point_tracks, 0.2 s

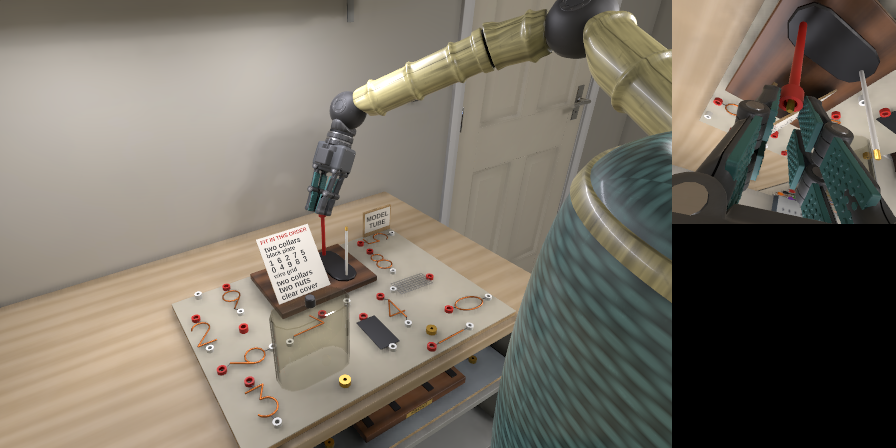R -38 -43 1048, -29 95 8, 79 28 -55, 19. Base. Camera 648, -2 -87 -49
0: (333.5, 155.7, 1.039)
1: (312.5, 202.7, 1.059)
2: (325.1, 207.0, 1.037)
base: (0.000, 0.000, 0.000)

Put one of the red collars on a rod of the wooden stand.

0: (333.7, 162.4, 1.047)
1: (313.5, 209.2, 1.065)
2: (324.6, 213.0, 1.046)
